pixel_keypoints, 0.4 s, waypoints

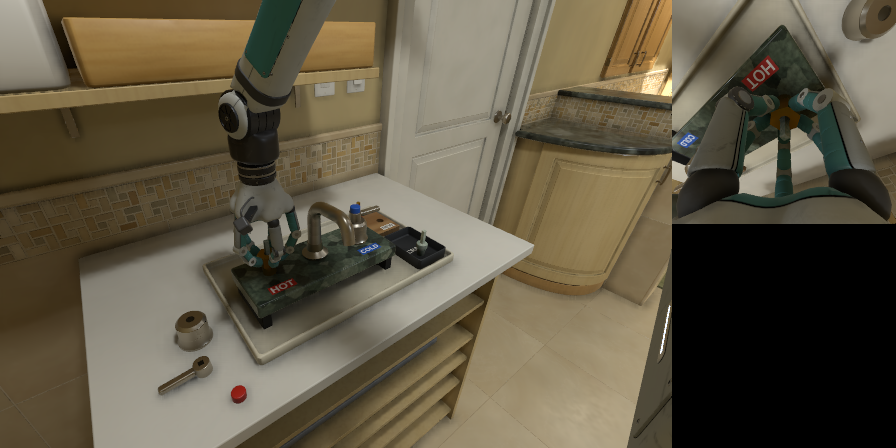R -125 56 611, 0 86 50, -54 -42 73, 30, tips 0 -23 145, 22 -7 145, 13 19 146, -14 19 146, -20 -10 146. Base. Camera 469, 0 -86 -51

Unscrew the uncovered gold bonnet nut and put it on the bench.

R424454498440544526422542473t500519489i475508483m483477483r518475481l527512482 B500500500
